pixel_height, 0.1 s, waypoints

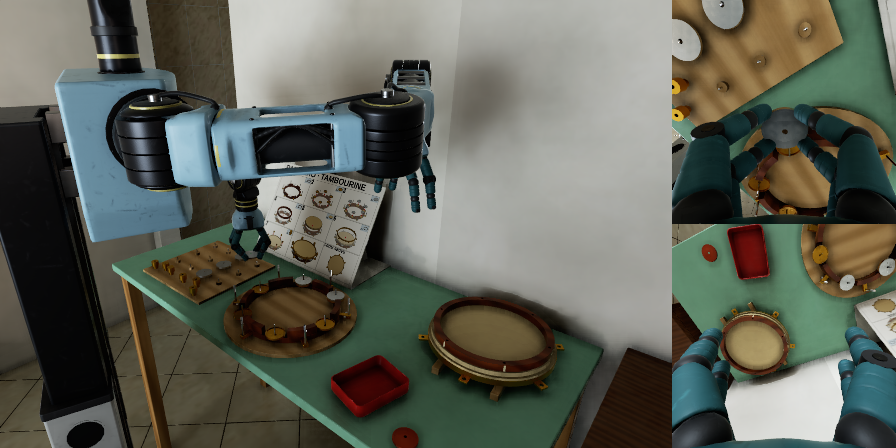R 135 287 850, 0 100 0, -46 0 89, 112, tips 19 -66 131, 19 66 131, -19 66 131, -19 -66 131. L -238 550 1120, 0 100 1, 95 0 31, 20, tips 19 17 129, 19 -19 130, -19 -16 129, -19 22 131. Base. Camera 651, 0 38 92, 100 0 0

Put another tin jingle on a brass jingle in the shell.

R402193364500500500500 L245268102500500500485t500496499i500514495m500507497r500485495 B500500500
